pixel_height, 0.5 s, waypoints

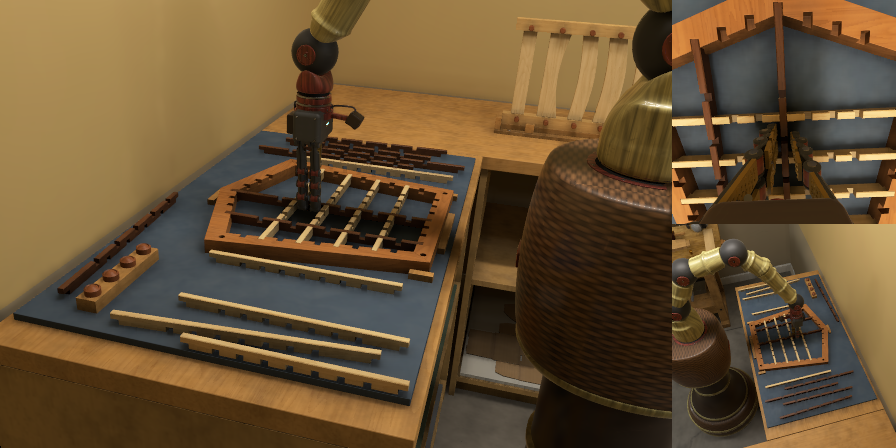R -25 490 1162, 1 100 0, 27 0 96, 19. Base. Camera 537, 2 42 91, 100 -4 0

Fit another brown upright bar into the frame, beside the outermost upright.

R318167088 B500500500
